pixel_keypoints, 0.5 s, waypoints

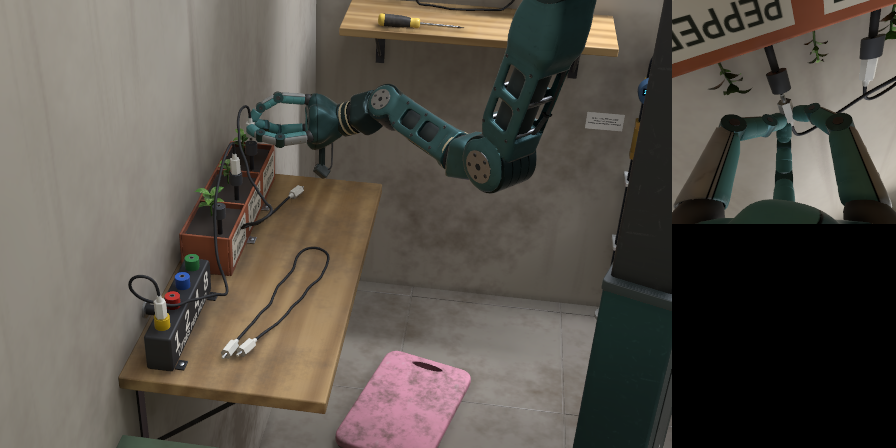R -143 -180 1798, -99 2 -11, 11 -24 -97, 4, tips 0 -6 147, 17 10 152, -5 3 149. Base. Camera 955, 2 -85 -53

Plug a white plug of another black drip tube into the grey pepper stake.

R486355503418363512420347494t500523482i456474457m534481463 B501500501
